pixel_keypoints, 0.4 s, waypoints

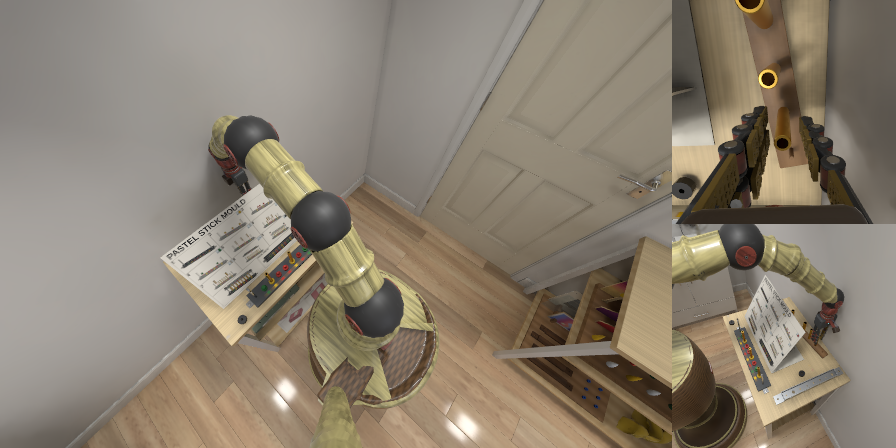R -400 -124 1087, 0 51 86, -75 -56 33, 32. Base. Camera 1755, 0 -50 -86

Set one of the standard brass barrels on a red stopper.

R401431500412459505409456495 B500500500
